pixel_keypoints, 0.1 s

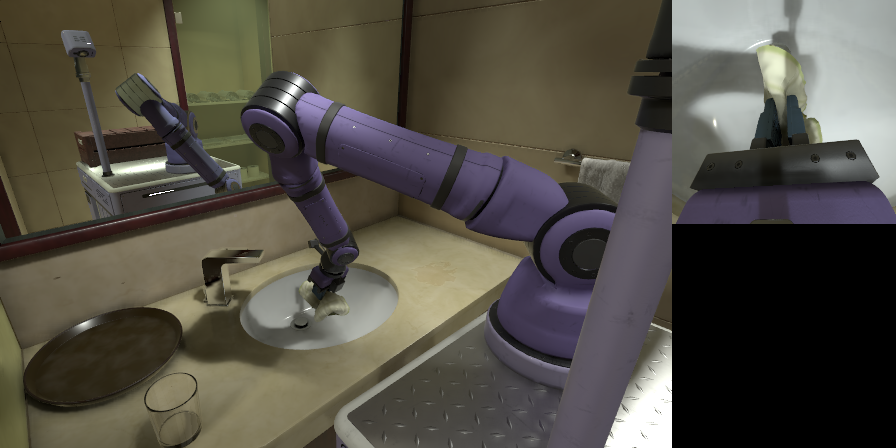R -43 190 1047, -30 71 64, 72 -28 64, 11. Camera 1367, -1 -92 -38

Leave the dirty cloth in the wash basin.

R490584518475625518481619513
